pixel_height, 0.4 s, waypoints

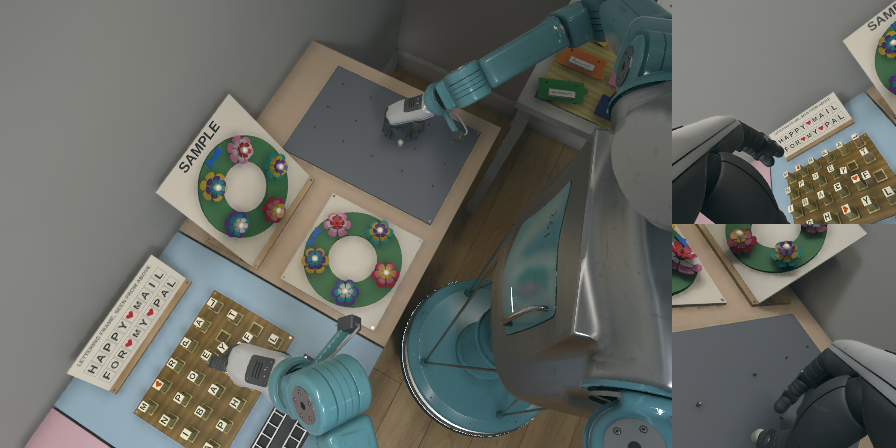R 122 1049 588, 0 100 0, -99 0 16, 11, tips 15 29 124, 15 65 125, 7 44 75. L -115 789 68, 0 100 0, 97 0 -25, 96, tips 15 12 123, 21 -106 124, 4 -106 125. Base. Camera 1092, -2 94 34, 100 2 0

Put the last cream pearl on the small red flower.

R399137027501501499500t500500500i500500501m500500500 L265368303 B500500500
